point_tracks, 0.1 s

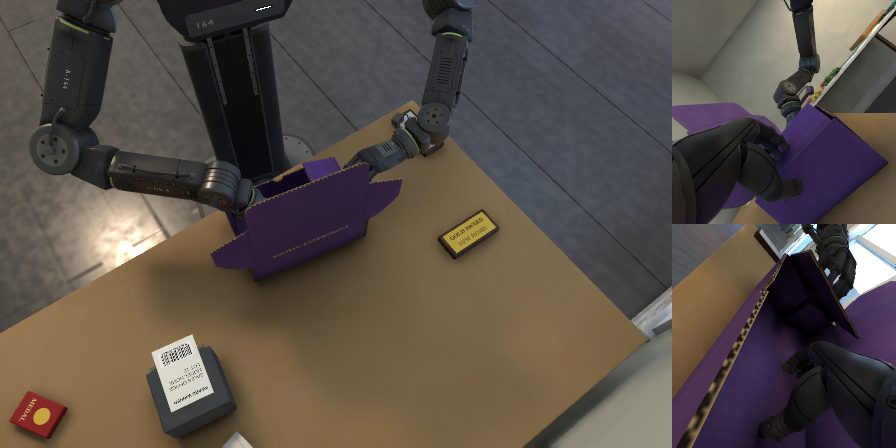R -115 20 1148, 4 65 76, 99 -11 5, 68, tips 10 -2 104, 15 78 105, 3 80 105, -11 81 102, -23 81 90. L 38 -86 1126, -49 72 49, 71 0 71, 37, tips 13 -16 104, 18 -69 106, 3 -63 106, -11 -63 103, -23 -65 91. Base. Camera 1038, 1 -47 -88
0: (274.0, 193.8, 1.056)
1: (260.1, 235.0, 1.146)
2: (301.7, 230.2, 1.150)
3: (0.010, -0.002, 0.104)
4: (0.015, 0.078, 0.105)
5: (0.003, 0.080, 0.105)
6: (-0.011, 0.081, 0.102)
7: (-0.023, 0.081, 0.090)
10: (384.1, 135.6, 1.067)
11: (362.6, 182.5, 1.146)
12: (343.8, 181.0, 1.105)
13: (0.013, -0.016, 0.104)
14: (0.018, -0.069, 0.106)
15: (0.003, -0.063, 0.106)
16: (-0.011, -0.063, 0.103)
17: (-0.023, -0.065, 0.091)
base: (0.000, 0.000, 0.000)

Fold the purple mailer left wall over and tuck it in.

0: (275.1, 196.7, 1.065)
1: (260.1, 237.1, 1.154)
2: (301.4, 232.8, 1.160)
3: (0.013, -0.001, 0.104)
4: (0.018, 0.080, 0.106)
7: (-0.023, 0.081, 0.089)
10: (384.3, 138.5, 1.074)
11: (361.4, 184.6, 1.149)
12: (347.1, 183.9, 1.119)
14: (0.017, -0.062, 0.105)
15: (0.003, -0.062, 0.105)
16: (-0.011, -0.062, 0.102)
17: (-0.023, -0.065, 0.092)
